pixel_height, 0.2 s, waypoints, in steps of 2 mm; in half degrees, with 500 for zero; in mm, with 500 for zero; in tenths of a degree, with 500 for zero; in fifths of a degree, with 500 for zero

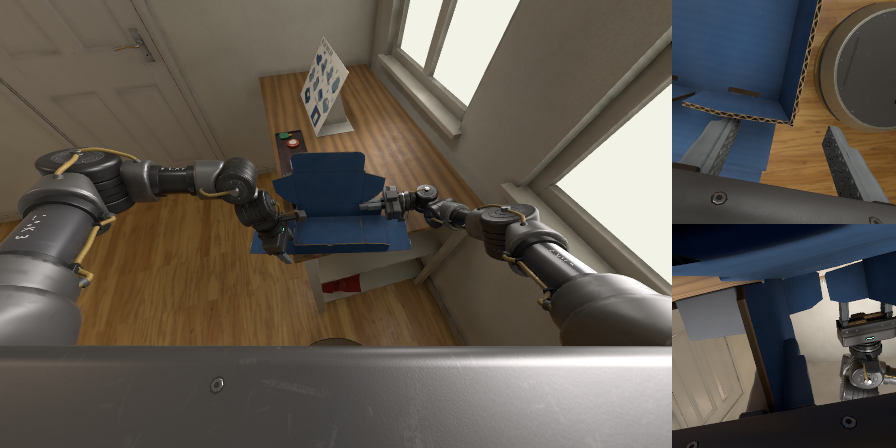R 91 602 484, -99 13 -2, 2 1 -100, 3. L -144 618 324, 21 98 0, 1 0 -100, 70. Base. Head 0 56. Camera 1467, 0 83 56, 100 0 0

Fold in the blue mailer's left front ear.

R361204432500500500497 L298248425500500500460 B500500500
